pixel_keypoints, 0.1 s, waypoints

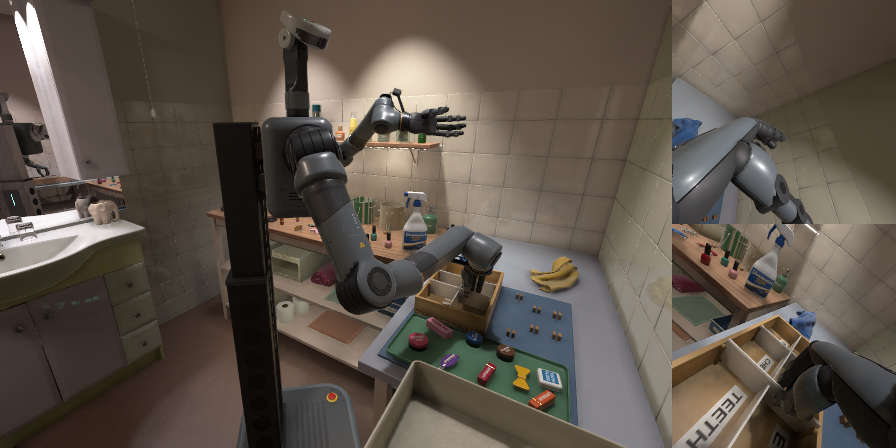R 394 203 914, 1 91 41, 44 -37 82, 0, tips 17 39 123, 24 54 125, 6 53 123, -13 50 121. L 365 -335 943, 70 9 -71, -71 -8 -70, 96, tips 17 13 122, 29 -106 123, 6 -107 125, -18 -107 121. Base. Camera 552, -1 -95 -32

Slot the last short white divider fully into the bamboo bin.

R635553507628608505628602505t505533483i498476487m500492496r500496498 L581347500607329500623347500 B500500500
